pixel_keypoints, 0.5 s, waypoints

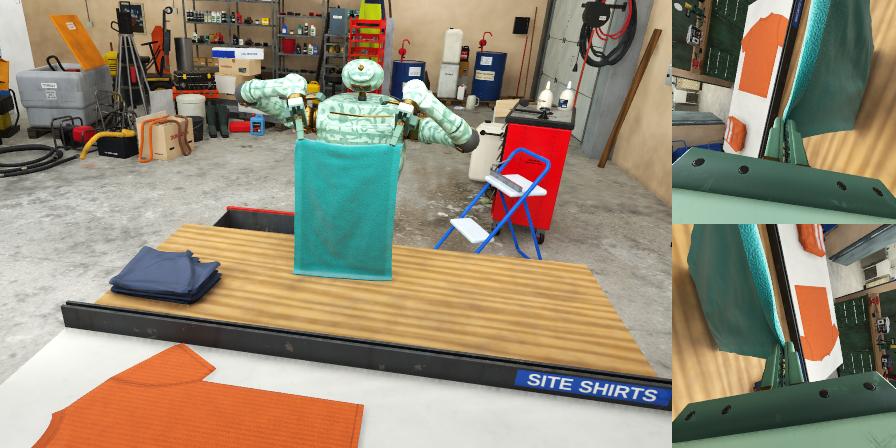R -113 -280 1601, 13 92 -38, -9 -37 -93, 4. L 183 -255 1562, -38 87 -32, 8 37 93, 4. Base. Camera 1697, 3 -91 -40

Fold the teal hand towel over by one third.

R462328507466375505465373511 L569338509556384506556381511 B500500500
